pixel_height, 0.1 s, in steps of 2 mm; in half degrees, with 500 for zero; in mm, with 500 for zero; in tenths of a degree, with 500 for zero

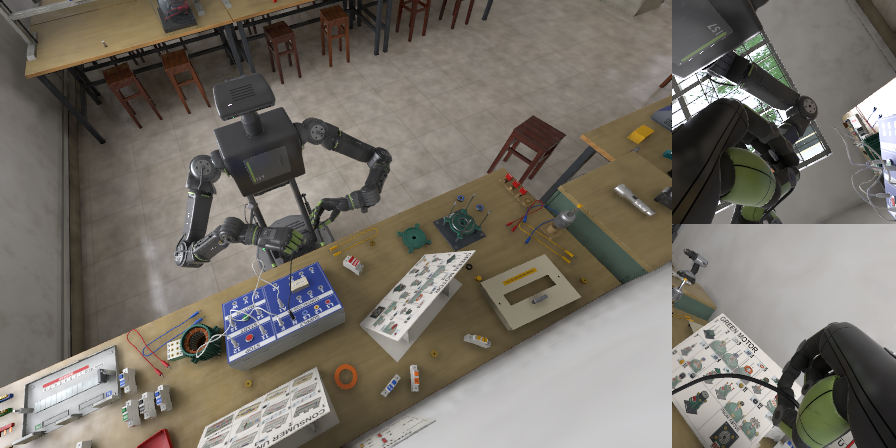R -145 874 439, 64 76 -10, 75 -65 -13, 0, tips 16 42 107, 20 51 108, 7 45 63, -10 43 56, -22 42 51. L -107 960 566, -57 20 -80, 82 -1 -58, 0, tips 16 -42 123, 22 -53 124, 3 -58 125, -12 -52 122, -27 -53 109. Base. Camera 2018, -4 86 51, 100 4 0

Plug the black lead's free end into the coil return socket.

R301245573t503512493i502488492m500500500r500500501l501500500 L317225529500500500501t500502500i500497500m499498500r500497500l500498500 B500500500
